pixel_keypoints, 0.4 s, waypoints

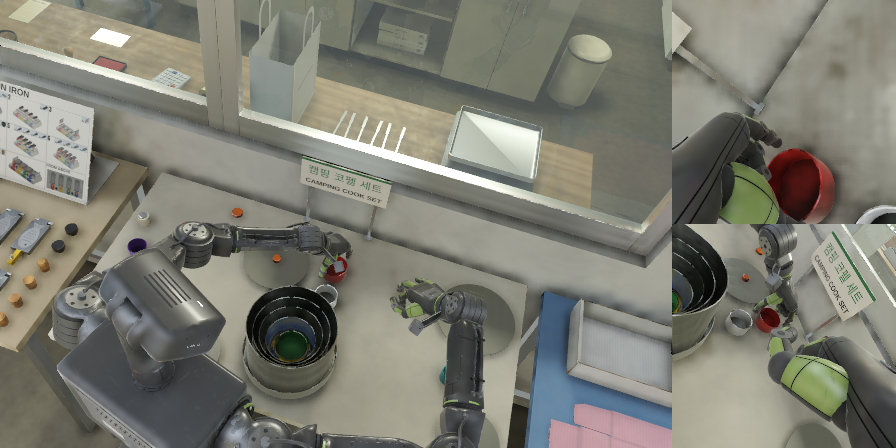R 180 219 1368, -9 61 79, -45 -73 52, 3, tips 53 88 73, 21 83 125, 4 128 120, -13 80 122, -35 119 90. L -2 117 1691, -9 61 78, -74 49 -47, 62, tips 15 5 125, 15 -99 125, 6 -44 74, -10 -40 66, -22 -39 60. Base. Camera 1441, 9 -61 -78

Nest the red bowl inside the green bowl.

R586599500579646499572631501t500500500i500500500m500500500r499501500l500500500 L502522500490567502507550497t500491500i500511501m500500501r500500501l500500500 B500500500
